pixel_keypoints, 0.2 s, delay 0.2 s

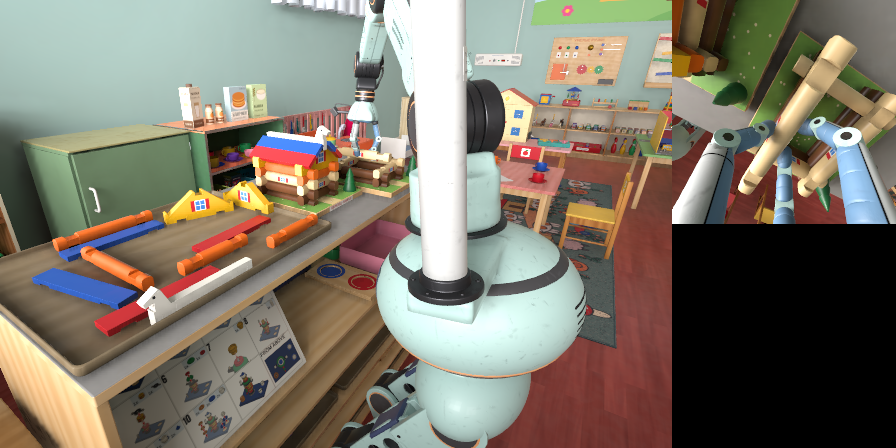R 78 -231 1196, -6 95 32, 55 -24 80, 29, tips 0 -19 148, 21 13 147, -21 13 146. Base. Camera 1197, 1 -92 -40

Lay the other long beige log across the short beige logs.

R526338504521397509526396499t500529484i496480494m504480494 B500500500
